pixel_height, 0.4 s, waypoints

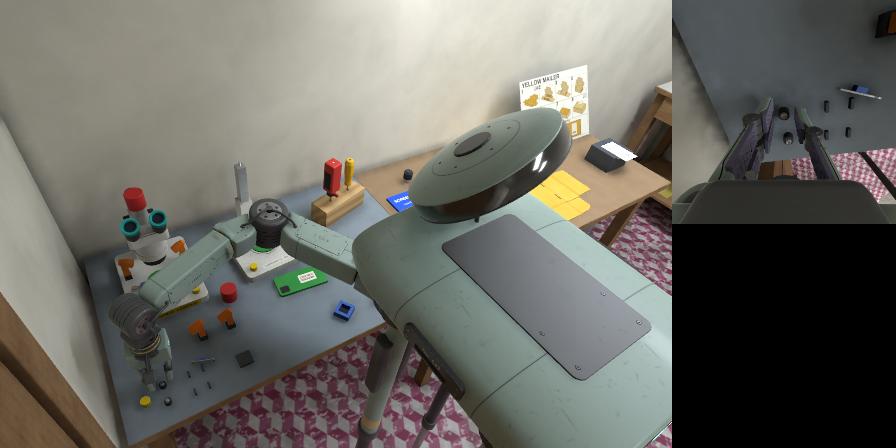R -349 998 503, 0 100 0, 93 0 36, 26. Base. Camera 1036, 4 69 72, 100 -6 0

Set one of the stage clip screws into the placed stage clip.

R159377031500500500482 B500500500
